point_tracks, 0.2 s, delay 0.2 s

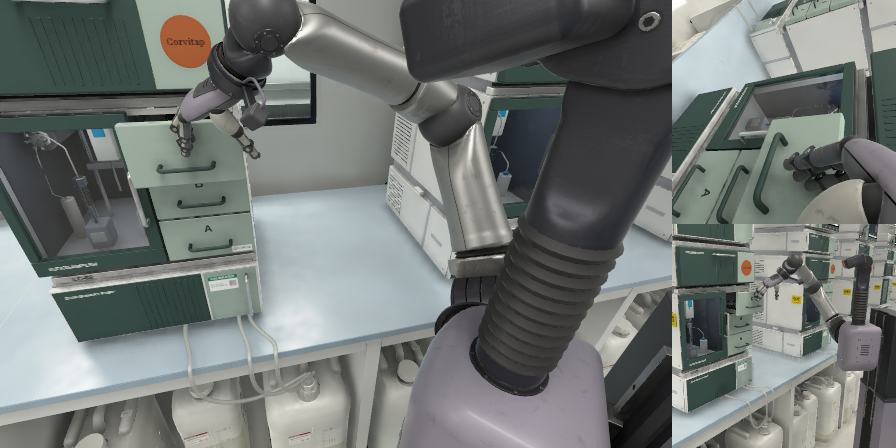R -166 -104 484, 1 55 84, -99 -8 7, 81, tips 13 -11 103, 18 89 104, 3 90 105, -10 90 102. Camera 635, 2 -85 -53
0: (187.0, 72.5, 0.384)
1: (253.3, 152.1, 0.481)
2: (184.6, 147.6, 0.488)
3: (0.013, -0.011, 0.103)
4: (0.018, 0.089, 0.104)
5: (0.003, 0.090, 0.105)
6: (-0.010, 0.090, 0.102)

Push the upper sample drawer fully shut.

0: (191.5, 65.8, 0.425)
1: (251.7, 140.3, 0.523)
2: (188.4, 136.2, 0.529)
5: (0.003, 0.089, 0.105)
6: (-0.012, 0.091, 0.102)
